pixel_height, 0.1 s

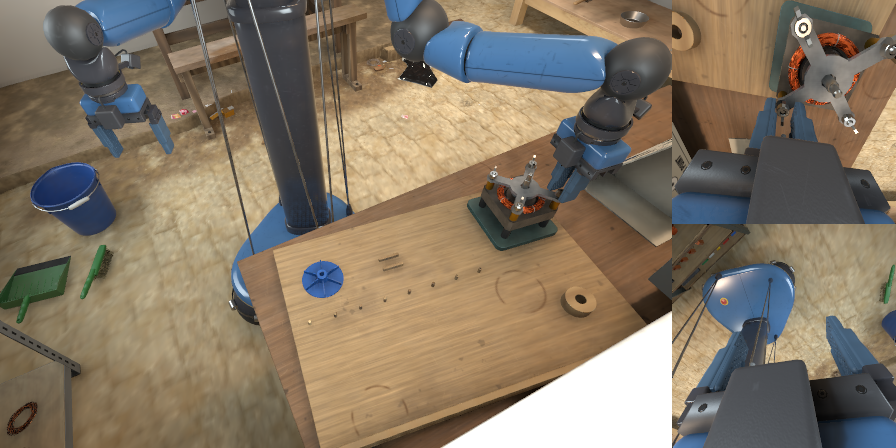R -414 477 585, 0 100 0, -100 0 -3, 94. L 366 510 458, 0 100 0, -31 0 95, 20. Base. Camera 635, -5 79 62, 100 6 0

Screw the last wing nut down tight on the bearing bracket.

R141146158 L561188124500499500511 B500500500
